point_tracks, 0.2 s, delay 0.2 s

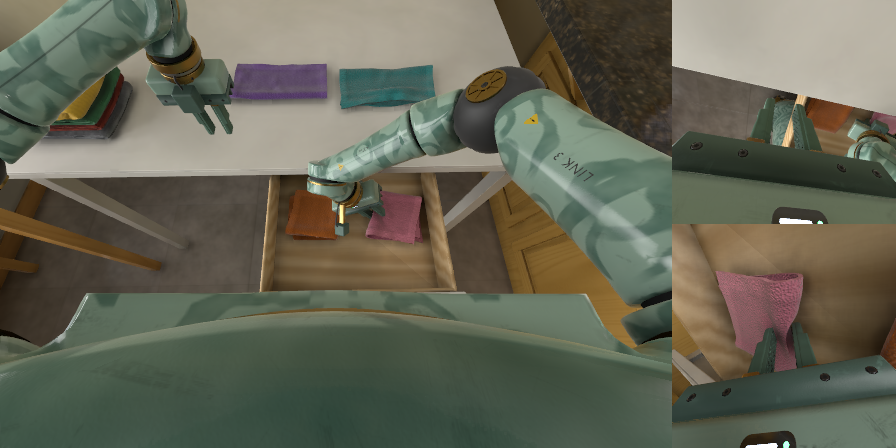R 104 -29 652, 58 30 76, -82 23 53, 22. L -229 -191 490, 0 36 93, 100 -2 1, 24. Base. Head 0 69. Camera 1288, 0 -36 -93
0: (350.2, 194.0, 0.561)
1: (382.2, 210.0, 0.641)
2: (367.6, 214.0, 0.663)
10: (183.1, 68.0, 0.378)
11: (229.2, 125.2, 0.490)
12: (206.5, 125.6, 0.490)
base: (0.000, 0.000, 0.000)
head: (0.002, 1.200)

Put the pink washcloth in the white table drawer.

0: (348.4, 194.0, 0.560)
1: (381.1, 209.9, 0.639)
2: (365.1, 214.4, 0.664)
10: (183.2, 67.9, 0.378)
11: (229.3, 125.2, 0.490)
12: (206.6, 125.6, 0.490)
